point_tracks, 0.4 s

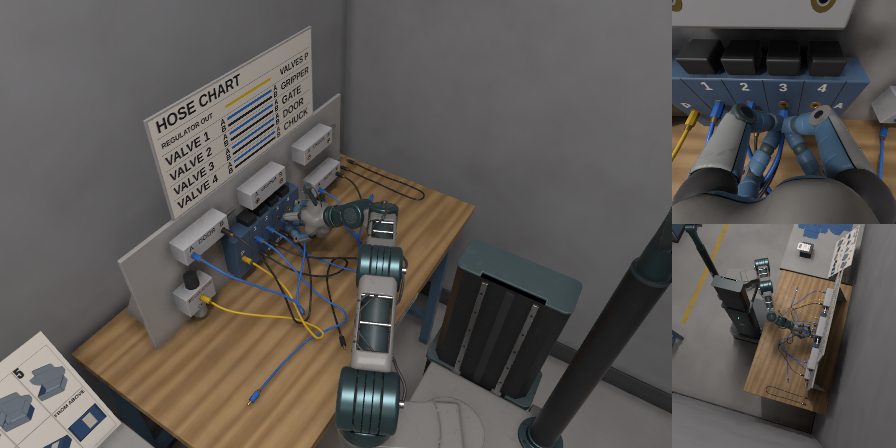R -132 -7 1459, -73 7 68, 68 16 71, 5, tips 0 -11 152, 6 0 150, 0 14 153, -16 0 155. Base. Camera 1146, 1 -73 -69
0: (318.9, 217.1, 1.378)
1: (286.3, 219.7, 1.450)
2: (292.9, 221.2, 1.468)
3: (0.000, -0.011, 0.152)
4: (0.006, 0.000, 0.150)
5: (0.000, 0.014, 0.153)
6: (-0.016, 0.000, 0.155)
base: (0.000, 0.000, 0.000)

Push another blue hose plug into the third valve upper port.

0: (317.4, 216.5, 1.380)
1: (285.7, 219.5, 1.455)
2: (290.8, 220.7, 1.469)
3: (0.000, 0.002, 0.144)
4: (-0.013, 0.000, 0.136)
5: (0.000, -0.014, 0.134)
6: (0.015, 0.000, 0.134)
